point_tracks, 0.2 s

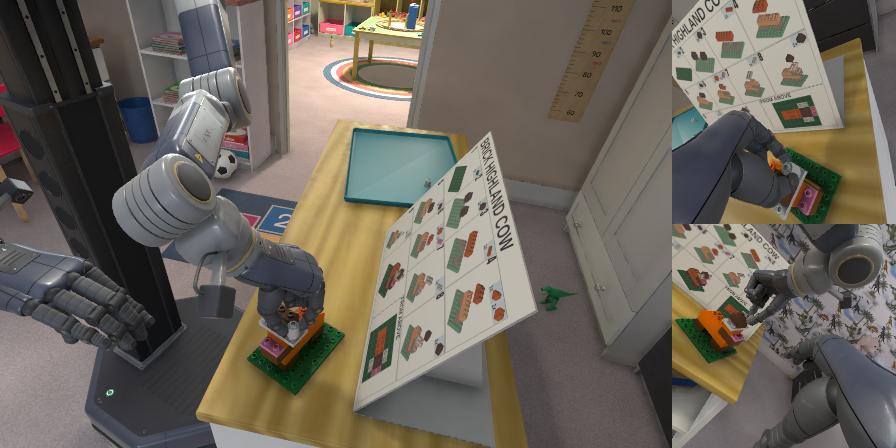R -271 123 449, 37 82 45, 91 -22 -34, 96, tips 15 -12 123, 21 106 124, 4 106 125, -13 107 122, -28 104 102. L -56 132 503, -6 79 61, -94 17 -30, 4, tips 15 -34 124, 16 -60 125, 6 -46 63, -10 -42 56, -22 -42 51. Base. Camera 1311, 6 -79 -61
0: (29.1, 247.5, 0.395)
1: (69.9, 334.2, 0.469)
2: (139.9, 321.5, 0.429)
3: (0.015, -0.012, 0.123)
4: (0.021, 0.106, 0.124)
5: (0.004, 0.106, 0.125)
6: (-0.013, 0.107, 0.122)
7: (-0.028, 0.104, 0.102)
10: (291.2, 256.3, 0.430)
11: (283.4, 325.8, 0.500)
12: (300.8, 321.4, 0.507)
13: (0.015, -0.034, 0.124)
14: (0.016, -0.060, 0.125)
15: (0.006, -0.046, 0.063)
16: (-0.010, -0.042, 0.056)
17: (-0.022, -0.042, 0.051)
base: (0.000, 0.000, 0.000)

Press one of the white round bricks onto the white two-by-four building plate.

0: (29.1, 247.6, 0.395)
1: (69.8, 334.3, 0.469)
2: (139.8, 321.7, 0.429)
10: (289.7, 256.2, 0.432)
11: (284.1, 325.4, 0.502)
12: (298.9, 321.6, 0.508)
13: (0.016, -0.045, 0.120)
14: (0.018, -0.048, 0.121)
15: (0.006, -0.045, 0.063)
16: (-0.011, -0.043, 0.056)
17: (-0.021, -0.041, 0.051)
